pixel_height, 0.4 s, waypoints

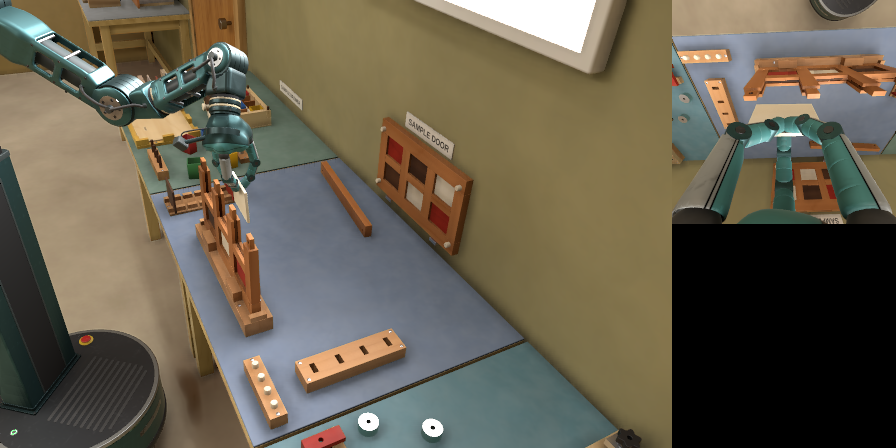R -182 590 983, 8 100 5, 9 -6 99, 1, tips 0 -5 151, 6 3 150, -12 7 152. Base. Camera 939, 2 57 82, 100 -4 0

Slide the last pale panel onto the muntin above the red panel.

R235189337498498504526t500522484i473485476m532482474 B500500500
